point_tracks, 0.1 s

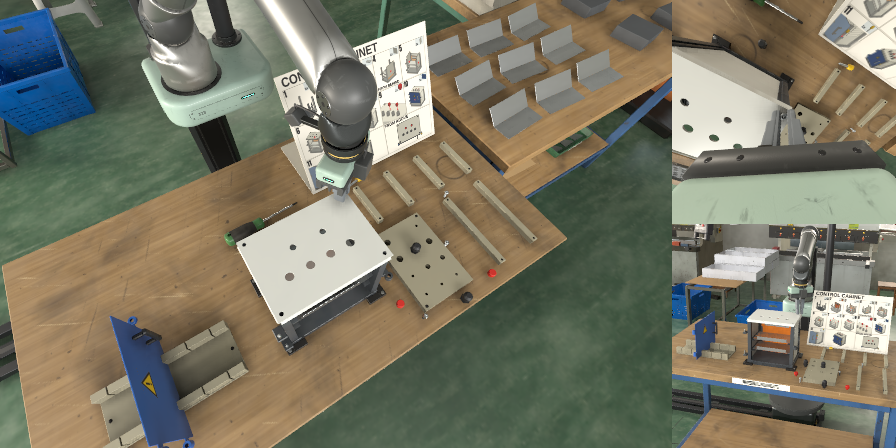R 11 -60 618, -1 48 88, 42 -80 44, 9. Base. Camera 750, 2 -47 -88
0: (343.1, 146.9, 0.512)
1: (337.7, 196.6, 0.611)
2: (344.1, 184.6, 0.624)
base: (0.000, 0.000, 0.000)

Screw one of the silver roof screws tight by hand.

0: (342.4, 146.9, 0.512)
1: (335.5, 199.7, 0.608)
2: (345.1, 181.6, 0.627)
